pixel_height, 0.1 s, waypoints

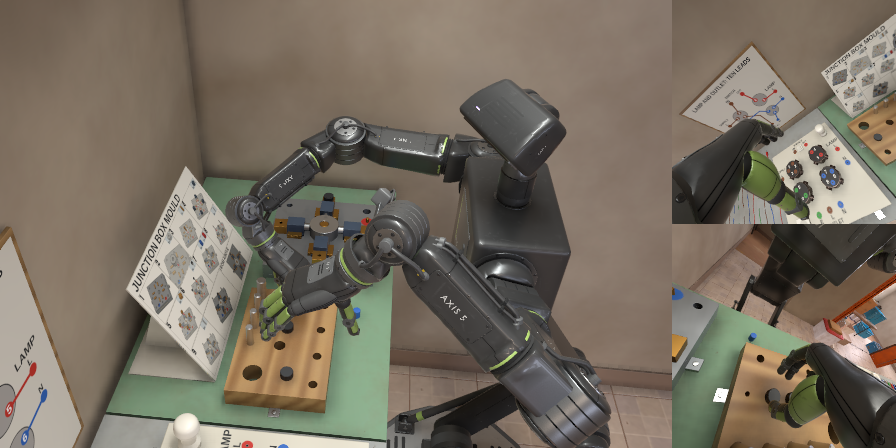R -66 1059 1060, 0 100 0, 91 0 -42, 40, tips 15 19 124, 24 74 126, 6 74 125, -10 40 66, -21 39 60. L -13 702 632, 0 100 0, 100 0 -10, 96, tips 15 12 123, 21 -106 124, 4 -106 125, -13 -107 122, -28 -104 102. Base. Camera 1173, 2 63 77, 100 -3 0

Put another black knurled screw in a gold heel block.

R290297099499500501499t500500500i500500500m500499500r500500500l501500499 L311323471500500500500 B500500500
